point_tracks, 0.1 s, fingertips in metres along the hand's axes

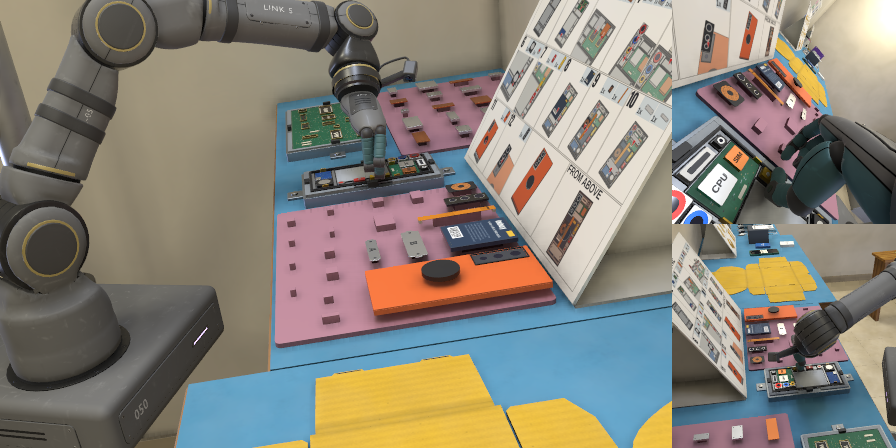R 56 -57 953, 14 96 25, -2 26 -97, 5, tips 14 27 90, 15 52 91, 6 36 61. Base. Camera 352, -14 -91 -39
0: (366.0, 85.0, 0.922)
1: (378.0, 176.7, 0.965)
2: (378.7, 180.5, 0.941)
3 thumb: (0.014, 0.027, 0.090)
4 index: (0.015, 0.052, 0.091)
5 middle: (0.006, 0.036, 0.061)
base: (0.000, 0.000, 0.000)

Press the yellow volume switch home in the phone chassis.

0: (366.7, 91.3, 0.927)
1: (378.5, 182.4, 0.969)
2: (379.3, 186.3, 0.945)
5 middle: (0.006, 0.037, 0.062)
